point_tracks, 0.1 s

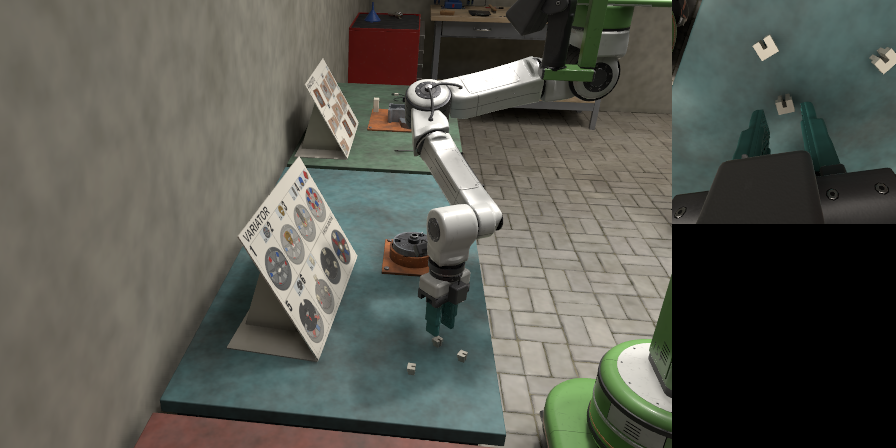R 211 203 1243, -1 89 46, -80 27 -54, 32. Base. Camera 799, 1 -89 -46
0: (444.5, 273.0, 1.187)
1: (448.4, 318.8, 1.257)
2: (430.0, 328.2, 1.229)
base: (0.000, 0.000, 0.000)

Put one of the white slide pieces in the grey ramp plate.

0: (444.3, 274.1, 1.190)
1: (447.6, 319.9, 1.260)
2: (429.8, 329.4, 1.231)
